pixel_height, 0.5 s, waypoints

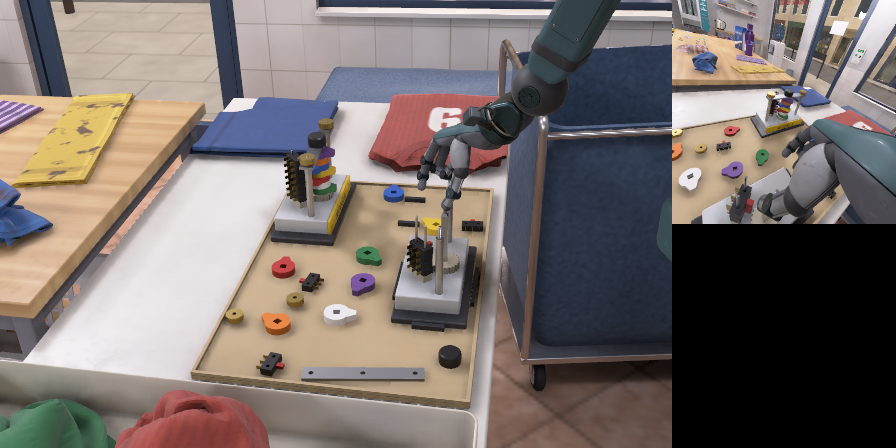R 120 630 1129, -38 90 -21, -40 4 91, 40, tips 16 9 124, 15 84 125, 6 44 74. Base. Camera 805, -3 52 86, 100 5 0

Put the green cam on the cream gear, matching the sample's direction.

R371227072521463477499t500500500i500500500m500500500 B500500500
